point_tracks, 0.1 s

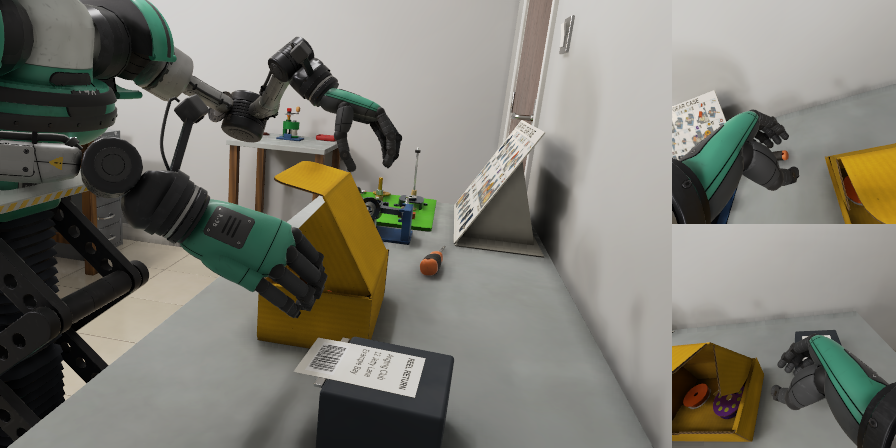R -48 59 618, 31 55 78, 89 13 -44, 28, tips 15 25 125, 21 69 126, 4 68 126, -13 69 122, -28 71 109. L 56 -105 928, 15 99 -4, -99 15 -1, 46, tips 15 -16 124, 21 -78 126, 4 -78 126, -12 -78 122, -28 -81 110. Base. Camera 344, 8 -96 -26
0: (245.7, 215.3, 0.524)
1: (273.9, 272.0, 0.628)
2: (311.0, 279.6, 0.607)
3: (0.015, 0.025, 0.125)
4: (0.021, 0.069, 0.126)
5: (0.004, 0.068, 0.126)
6: (-0.013, 0.069, 0.122)
7: (-0.028, 0.071, 0.109)
10: (357.6, 89.8, 0.933)
11: (348.7, 163.0, 0.928)
12: (388.0, 157.2, 0.928)
13: (0.015, -0.016, 0.124)
14: (0.021, -0.078, 0.126)
15: (0.004, -0.078, 0.126)
16: (-0.012, -0.078, 0.122)
17: (-0.028, -0.081, 0.110)
base: (0.000, 0.000, 0.000)

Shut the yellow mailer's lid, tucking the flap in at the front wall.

0: (265.3, 212.4, 0.532)
1: (276.0, 267.5, 0.638)
2: (315.3, 276.8, 0.622)
5: (0.004, 0.069, 0.126)
7: (-0.028, 0.072, 0.109)
10: (361.0, 74.8, 0.896)
11: (342.3, 151.1, 0.907)
12: (387.8, 148.3, 0.902)
13: (0.015, -0.013, 0.124)
14: (0.021, -0.081, 0.126)
15: (0.004, -0.081, 0.126)
16: (-0.012, -0.081, 0.122)
17: (-0.028, -0.084, 0.110)
